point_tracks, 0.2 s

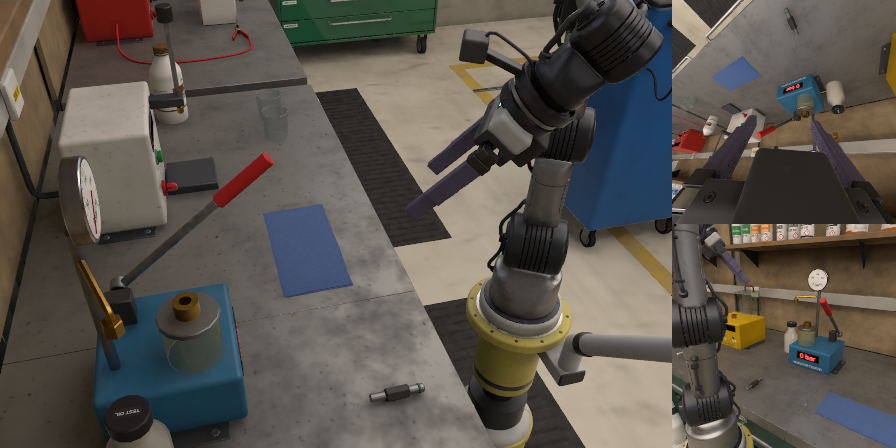R 104 -44 690, -56 47 68, -37 59 -72, 80. Camera 781, 0 -79 -61
0: (509.2, 120.5, 0.608)
1: (439.6, 160.2, 0.725)
2: (416.0, 209.5, 0.654)

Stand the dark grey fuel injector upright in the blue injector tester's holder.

hold
